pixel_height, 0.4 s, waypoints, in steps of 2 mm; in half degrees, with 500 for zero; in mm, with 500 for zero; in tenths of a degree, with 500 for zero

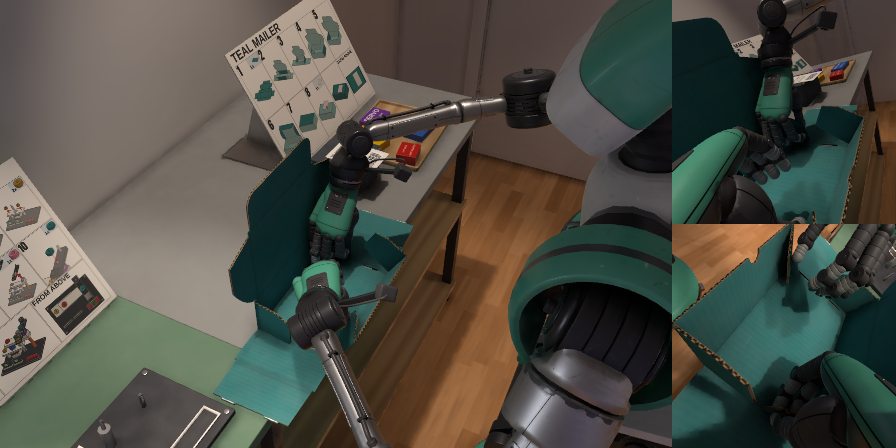R 3 868 965, 7 96 26, -45 27 -85, 0, tips 16 44 124, 22 56 120, 3 59 116, -13 106 121, -27 89 109. L -4 826 790, 23 89 39, 25 33 -91, 48, tips 14 -16 124, 21 -79 125, 4 -80 125, -12 -80 122, -27 -82 109. Base. Camera 1635, -1 64 77, 100 1 0

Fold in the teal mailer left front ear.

R344249377502501496500t504528485i499490495m502490496r499505499l500499500 L333297408503498510501t502501500i500501500m500500500r500500500l500499500 B500500500
